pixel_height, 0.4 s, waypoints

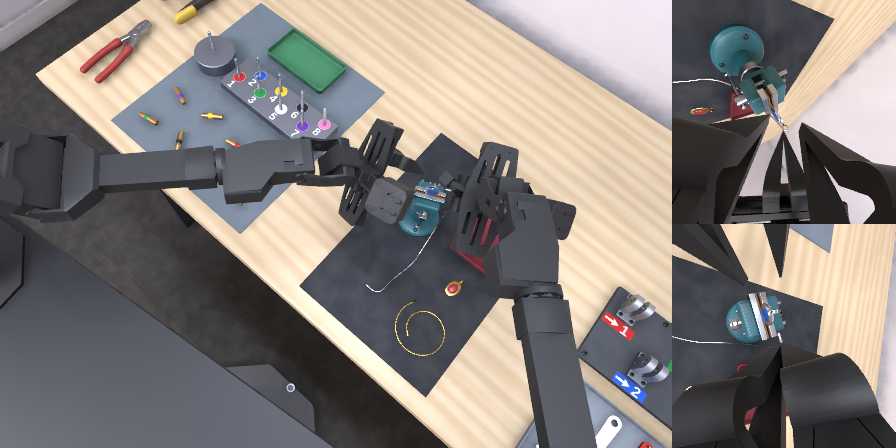R 213 635 305, -4 86 51, 24 -49 84, 0. L 143 632 320, 82 55 15, 33 -67 67, 29. Camera 771, 4 93 37, 100 -4 0

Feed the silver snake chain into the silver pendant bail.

R458192136500500500500
